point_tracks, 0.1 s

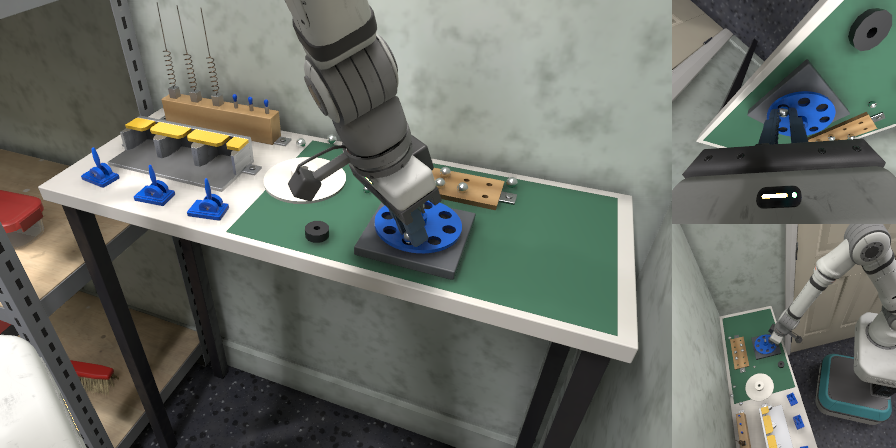R 91 7 633, 35 63 69, -46 -53 71, 14. Camera 1192, -2 -80 -60
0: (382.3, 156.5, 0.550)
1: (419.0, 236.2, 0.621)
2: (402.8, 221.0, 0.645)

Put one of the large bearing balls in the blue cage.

0: (381.9, 156.4, 0.550)
1: (422.4, 239.8, 0.615)
2: (399.0, 217.8, 0.651)
